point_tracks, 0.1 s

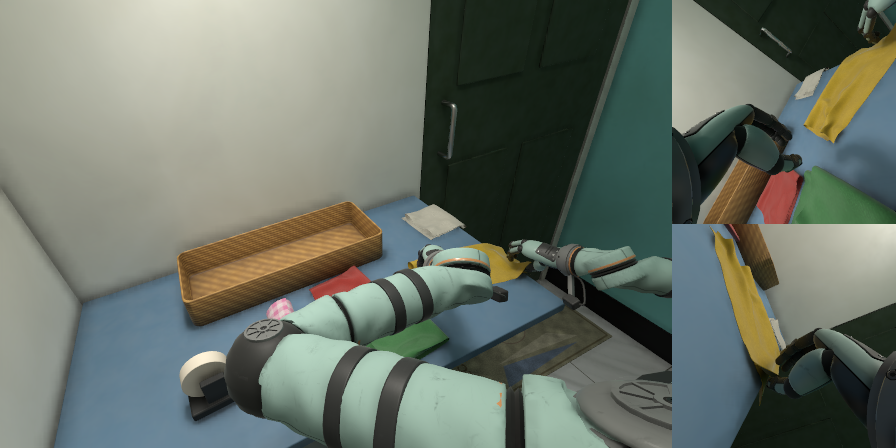R 426 89 822, 2 38 93, -68 -67 29, 20, tips 12 23 104, 18 56 105, 3 55 105. L 179 106 695, -5 61 79, 1 79 -61, 23, tips 12 -22 105, 18 -57 105, 4 -57 105. Base. Camera 1370, -8 -83 -56
0: (545.4, 244.7, 0.711)
1: (525.2, 267.3, 0.816)
2: (511.1, 255.3, 0.828)
3: (0.012, 0.023, 0.104)
4: (0.018, 0.056, 0.105)
5: (0.003, 0.055, 0.105)
10: (444.0, 242.1, 0.600)
11: (427.6, 286.4, 0.682)
12: (424.1, 267.3, 0.708)
13: (0.012, -0.022, 0.105)
14: (0.018, -0.057, 0.105)
15: (0.004, -0.057, 0.105)
base: (0.000, 0.000, 0.000)

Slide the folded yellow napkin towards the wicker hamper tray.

0: (545.8, 244.8, 0.710)
1: (525.3, 267.3, 0.816)
2: (511.4, 255.5, 0.827)
3: (0.013, 0.024, 0.104)
5: (0.004, 0.055, 0.105)
10: (443.9, 242.1, 0.600)
11: (427.6, 286.5, 0.682)
12: (424.0, 267.2, 0.708)
13: (0.012, -0.021, 0.105)
